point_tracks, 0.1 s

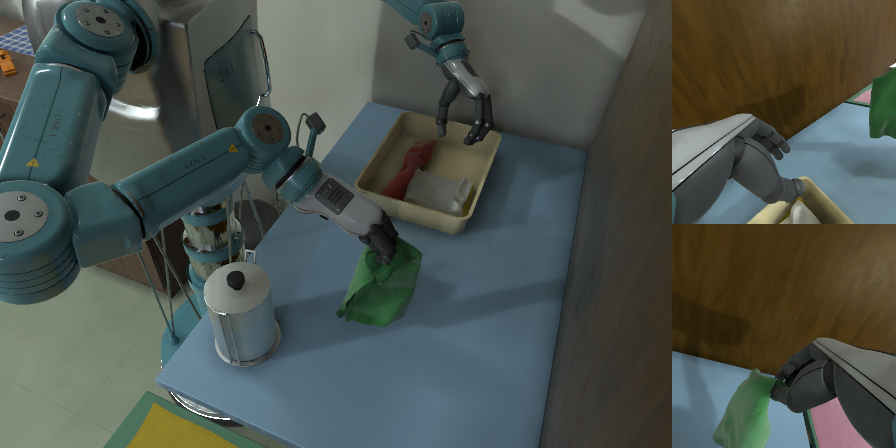R 59 32 723, 39 58 72, 69 33 -64, 0, tips 17 42 123, 22 57 125, 5 58 125. L 230 -172 991, -22 93 31, -76 -36 54, 42, tips 15 -19 124, 21 -75 125, 4 -75 125. Base. Camera 1582, 0 -72 -70
0: (345.0, 192.7, 0.637)
1: (371.9, 243.6, 0.729)
2: (382.7, 248.8, 0.716)
3: (0.017, 0.042, 0.123)
4: (0.022, 0.057, 0.125)
5: (0.005, 0.058, 0.125)
10: (474.1, 69.3, 0.954)
11: (441.2, 128.8, 1.007)
12: (469.7, 137.4, 0.974)
13: (0.015, -0.019, 0.124)
14: (0.021, -0.075, 0.125)
15: (0.004, -0.075, 0.125)
base: (0.000, 0.000, 0.000)

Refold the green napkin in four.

0: (346.9, 197.0, 0.653)
1: (372.4, 245.9, 0.746)
2: (382.8, 251.1, 0.734)
3: (0.018, 0.064, 0.112)
4: (0.020, 0.040, 0.118)
5: (0.005, 0.049, 0.121)
10: (471.7, 71.5, 0.960)
11: (440.5, 130.6, 1.018)
12: (468.7, 139.1, 0.984)
13: (0.015, -0.018, 0.124)
